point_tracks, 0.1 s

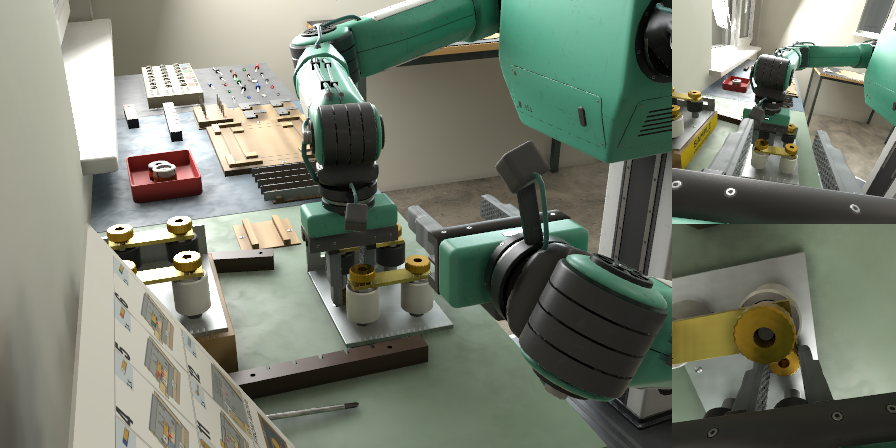R 20 86 960, 4 91 41, -96 14 -23, 28. L 104 -8 662, -27 -35 90, 96 -15 23, 58. Base. Camera 504, -3 -91 -42
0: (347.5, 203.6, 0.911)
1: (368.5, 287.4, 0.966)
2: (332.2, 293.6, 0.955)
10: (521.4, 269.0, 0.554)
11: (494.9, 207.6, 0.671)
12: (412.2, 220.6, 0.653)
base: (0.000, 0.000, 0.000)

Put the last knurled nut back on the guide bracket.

0: (347.4, 194.5, 0.906)
1: (357.9, 281.0, 0.957)
2: (342.6, 283.5, 0.953)
10: (521.5, 268.7, 0.554)
11: (495.0, 207.4, 0.671)
12: (412.3, 220.4, 0.653)
